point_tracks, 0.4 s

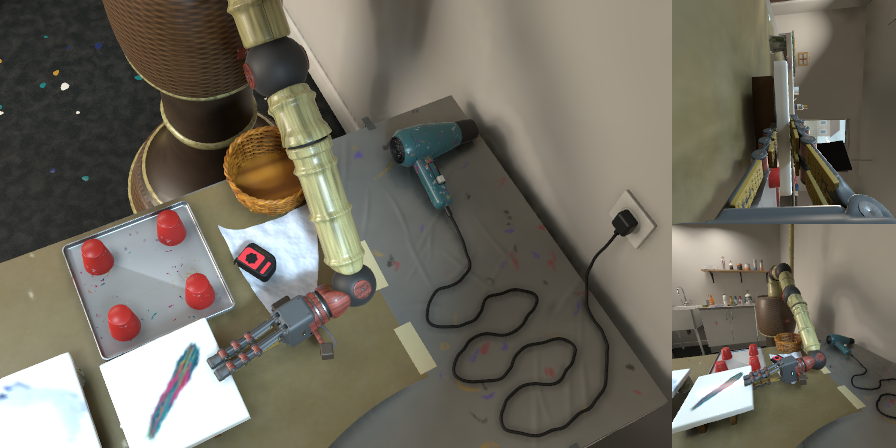R -196 251 1353, -83 50 -24, -2 -46 -89, 18. Base. Camera 1370, 5 -49 -87
0: (280.8, 329.5, 1.382)
1: (224.4, 369.5, 1.370)
2: (221.3, 363.2, 1.336)
base: (0.000, 0.000, 0.000)

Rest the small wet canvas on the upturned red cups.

0: (280.6, 318.4, 1.341)
1: (220.9, 357.6, 1.316)
2: (219.5, 351.6, 1.291)
